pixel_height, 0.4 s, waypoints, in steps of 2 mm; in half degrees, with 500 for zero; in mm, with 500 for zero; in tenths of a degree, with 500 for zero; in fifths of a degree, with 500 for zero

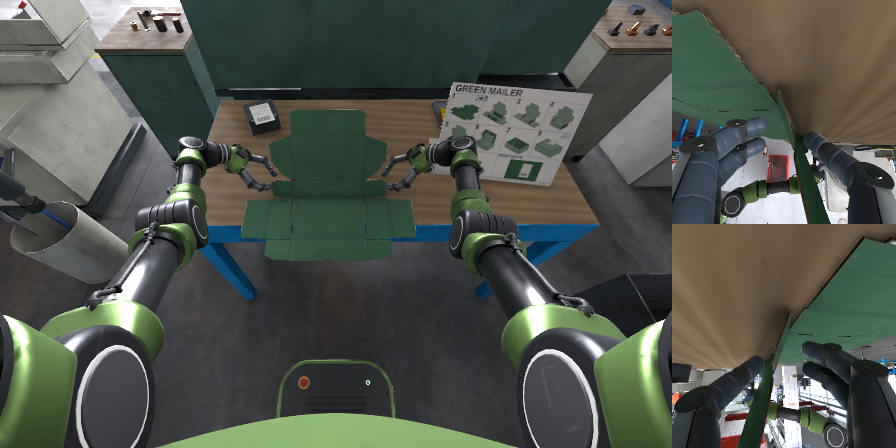R 177 708 612, -75 63 -21, 29 3 -96, 37, tips 0 -28 145, 12 26 147, -12 26 147. L -222 707 611, 75 63 -20, 28 -3 96, 38, tips 0 29 145, 12 -26 146, -12 -26 146. Base. Head 0 58. Camera 1597, 0 85 53, 100 0 0

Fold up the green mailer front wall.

R395179451531493478562t500470500i500532500m500532500 L263177451519505509532t500515500i500483500m500483500 B500500500 E500500
